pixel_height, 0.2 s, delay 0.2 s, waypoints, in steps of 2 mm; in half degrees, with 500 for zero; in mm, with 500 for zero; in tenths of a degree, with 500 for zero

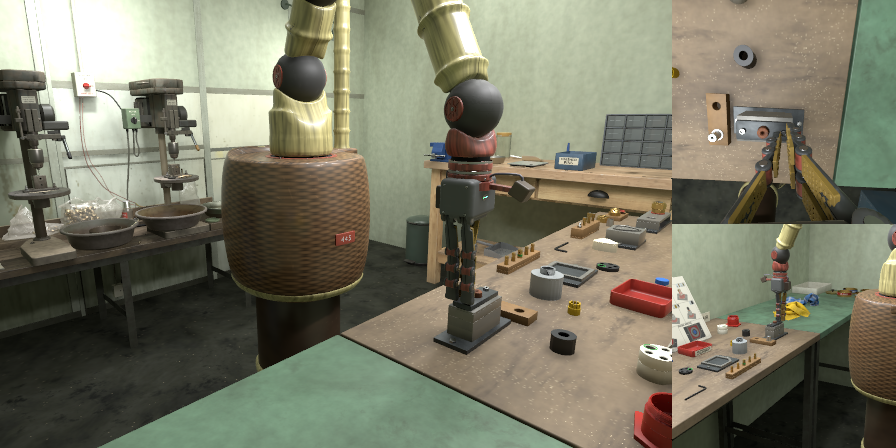R 201 267 667, 1 100 0, -65 0 -76, 8. Base. Camera 1174, 0 23 97, 100 1 0

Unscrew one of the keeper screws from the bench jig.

R462289453499400501497 B500500500
